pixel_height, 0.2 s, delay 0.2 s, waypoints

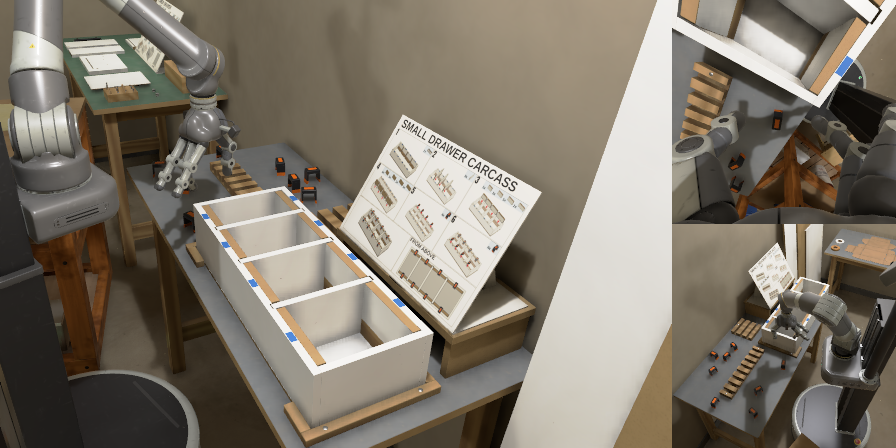R -280 648 1326, 0 100 -1, -58 -1 -82, 90, tips 0 -65 176, 30 124 157, 0 49 178, -30 123 159. Base. Camera 835, 2 50 87, 100 -5 0

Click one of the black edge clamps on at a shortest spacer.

R200172167501492501476t500515500i500500500m500489500r500501499 B499500500
